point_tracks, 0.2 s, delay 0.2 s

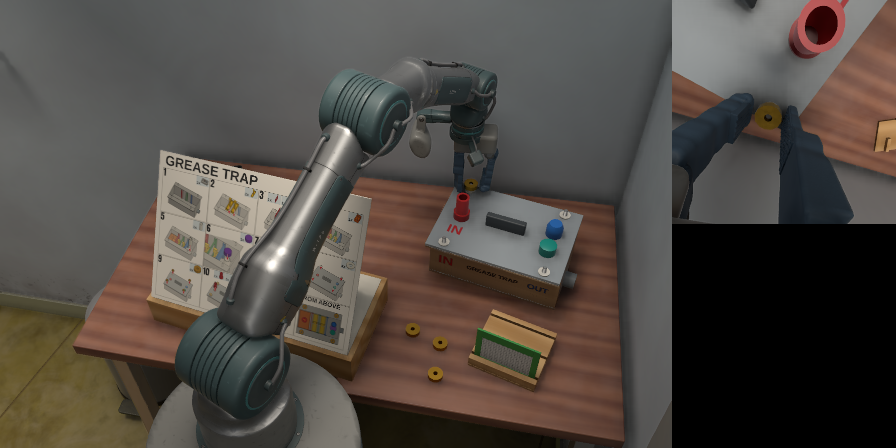R 268 -86 1536, 6 69 72, -98 -9 16, 35. Base. Camera 1197, -6 -69 -72
0: (465.6, 138.4, 1.449)
1: (474.9, 183.3, 1.531)
2: (448.5, 181.3, 1.540)
base: (0.000, 0.000, 0.000)

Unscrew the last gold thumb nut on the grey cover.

0: (468.6, 134.9, 1.456)
1: (471.5, 184.2, 1.530)
2: (457.6, 173.3, 1.555)
